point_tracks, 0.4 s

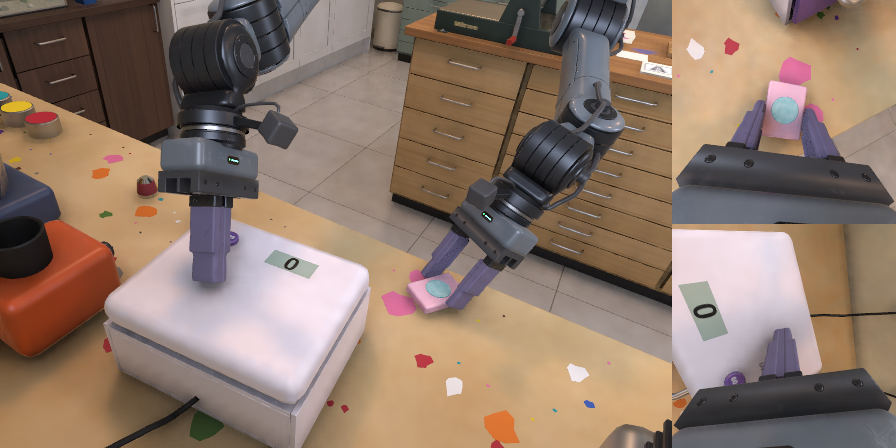R -126 45 470, -3 100 -1, -41 -2 -91, 0. L 147 81 634, -54 78 31, -41 -57 71, 49. Camera 454, 7 -80 -60
0: (211.9, 147.9, 0.471)
1: (214.9, 267.8, 0.479)
2: (201.7, 269.2, 0.461)
10: (503.4, 213.5, 0.596)
11: (430.5, 267.2, 0.658)
12: (459.8, 301.4, 0.609)

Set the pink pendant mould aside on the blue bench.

0: (212.8, 152.1, 0.475)
1: (216.1, 270.7, 0.484)
2: (203.1, 272.3, 0.466)
10: (502.9, 214.8, 0.597)
11: (426.8, 264.3, 0.666)
12: (463.5, 307.3, 0.604)
